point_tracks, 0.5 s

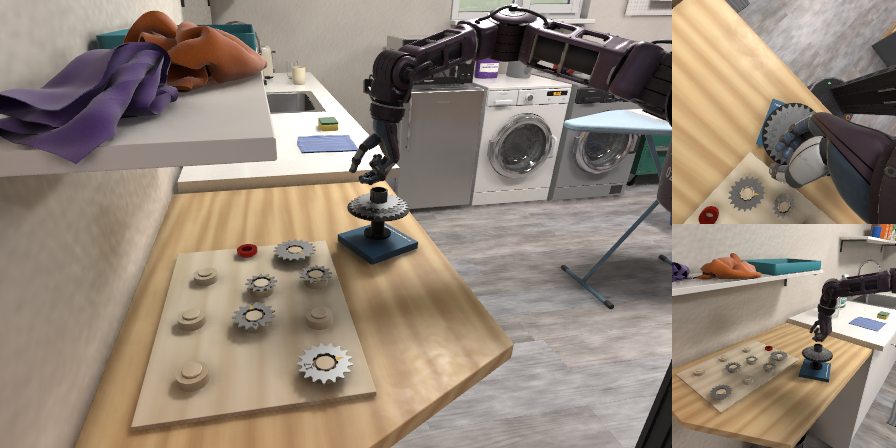R 46 -101 886, -70 69 18, 68 59 44, 15, tips 13 27 104, 20 55 105, 5 54 105, -8 34 55, -18 33 50. Base. Camera 1335, 0 -90 -44
0: (402.6, 127.3, 0.865)
1: (352.2, 165.8, 0.878)
2: (363.9, 177.1, 0.893)
3: (0.013, 0.027, 0.104)
4: (0.020, 0.055, 0.105)
5: (0.005, 0.054, 0.105)
6: (-0.008, 0.034, 0.055)
7: (-0.018, 0.033, 0.050)
base: (0.000, 0.000, 0.000)

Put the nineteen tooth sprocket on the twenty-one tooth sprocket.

0: (371.7, 168.1, 0.804)
1: (316.6, 201.8, 0.840)
2: (328.4, 213.9, 0.849)
3: (0.013, 0.026, 0.104)
4: (0.019, 0.052, 0.105)
5: (0.005, 0.053, 0.106)
6: (-0.008, 0.034, 0.056)
7: (-0.017, 0.033, 0.050)
